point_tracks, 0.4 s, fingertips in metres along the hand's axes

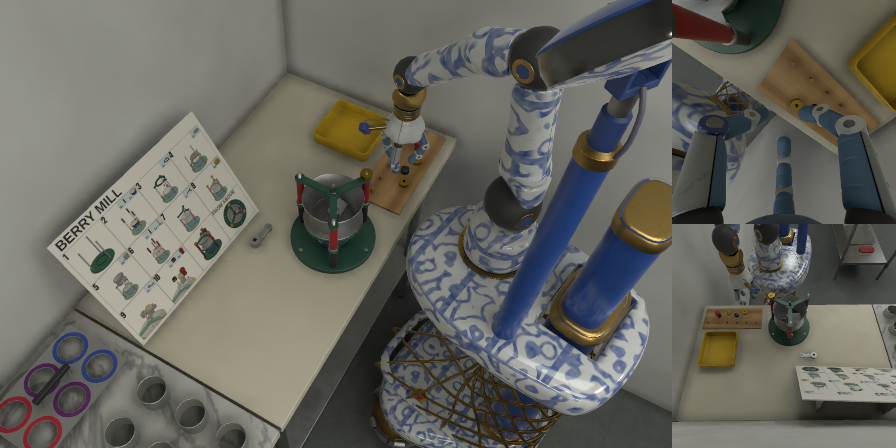R 149 -150 1433, -1 59 81, 36 -75 55, 40, tips 0 -28 147, 24 14 147, -24 14 146. Base. Camera 1222, 1 -58 -82
0: (404.0, 121.3, 1.336)
1: (394.8, 167.6, 1.417)
2: (402.5, 149.8, 1.450)
3 thumb: (0.000, -0.028, 0.147)
4 index: (0.024, 0.014, 0.147)
5 middle: (-0.024, 0.014, 0.146)
base: (0.000, 0.000, 0.000)

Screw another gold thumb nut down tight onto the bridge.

0: (409.4, 135.9, 1.408)
1: (405.1, 179.2, 1.489)
2: (403.0, 160.5, 1.523)
4 index: (0.025, 0.014, 0.147)
